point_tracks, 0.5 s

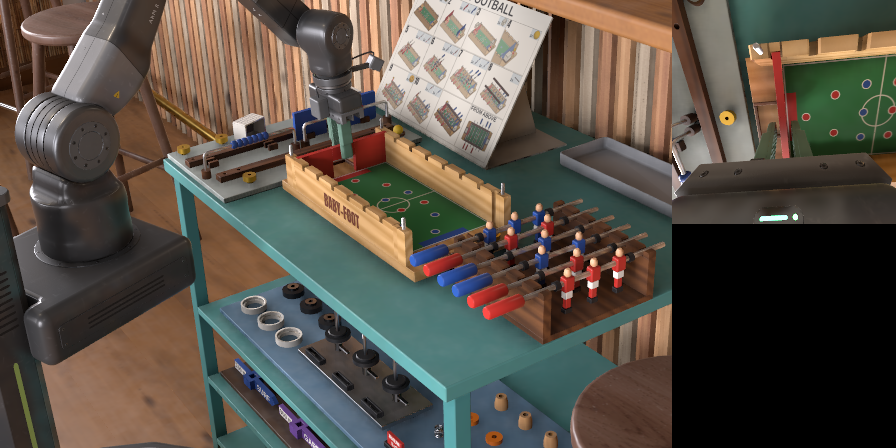R 12 -138 2050, 13 86 49, 51 36 -78, 20. Base. Camera 897, -7 -88 -46
0: (333.1, 87.3, 1.992)
1: (335.9, 144.5, 2.066)
2: (347.2, 151.2, 2.035)
base: (0.000, 0.000, 0.000)

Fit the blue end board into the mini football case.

0: (332.3, 83.5, 1.988)
1: (335.6, 140.8, 2.062)
2: (346.9, 147.5, 2.031)
